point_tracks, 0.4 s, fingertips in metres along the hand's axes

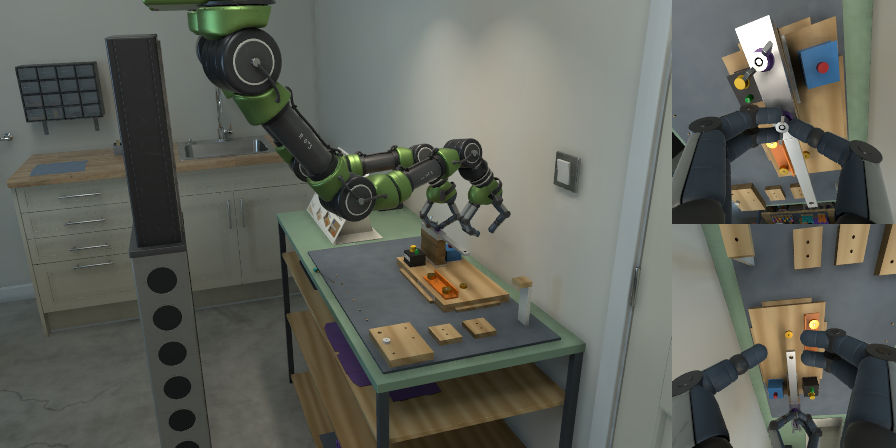R 388 26 1532, 3 94 34, -96 12 -25, 32, tips 0 -25 129, 12 24 130, -12 24 130. L 315 14 1792, -3 94 34, 99 7 -8, 5, tips 0 12 130, 12 -10 131, -12 -10 131. Base. Camera 778, -3 -94 -34
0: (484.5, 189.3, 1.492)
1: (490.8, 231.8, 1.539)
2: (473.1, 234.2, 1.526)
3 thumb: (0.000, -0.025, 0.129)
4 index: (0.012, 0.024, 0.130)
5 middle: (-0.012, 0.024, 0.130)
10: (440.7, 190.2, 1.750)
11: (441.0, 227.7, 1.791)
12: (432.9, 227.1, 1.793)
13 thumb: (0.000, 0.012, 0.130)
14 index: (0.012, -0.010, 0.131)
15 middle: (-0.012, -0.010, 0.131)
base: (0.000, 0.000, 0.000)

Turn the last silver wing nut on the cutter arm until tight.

0: (484.5, 189.3, 1.492)
1: (490.9, 231.8, 1.539)
2: (473.1, 234.2, 1.526)
4 index: (0.012, 0.024, 0.131)
10: (441.0, 190.4, 1.750)
11: (440.4, 227.9, 1.790)
12: (433.8, 227.2, 1.794)
13 thumb: (0.000, -0.007, 0.115)
14 index: (0.012, 0.004, 0.121)
15 middle: (-0.012, 0.004, 0.121)
